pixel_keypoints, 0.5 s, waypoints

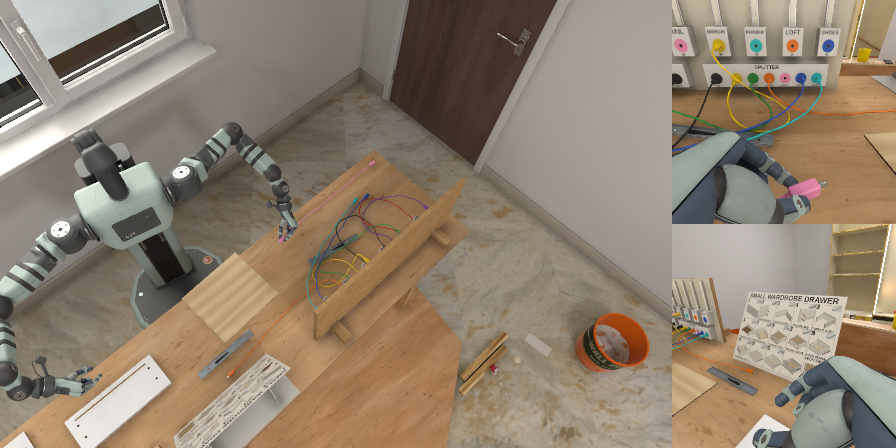R -776 478 1586, 41 -26 87, 83 50 -24, 15, tips 12 20 105, 12 59 105, 5 37 62, -8 34 55. L -217 57 2035, -43 86 29, -88 -47 8, 2, tips 13 -28 104, 13 -49 106, 6 -37 54, -8 -34 49. Base. Camera 1892, 5 -48 -88

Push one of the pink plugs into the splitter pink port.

R226752500256718499262724501t500500500i500500500m500499501r500500500 L467498483460540477463541479t501492498i501509497m500499499r500499499 B500500500
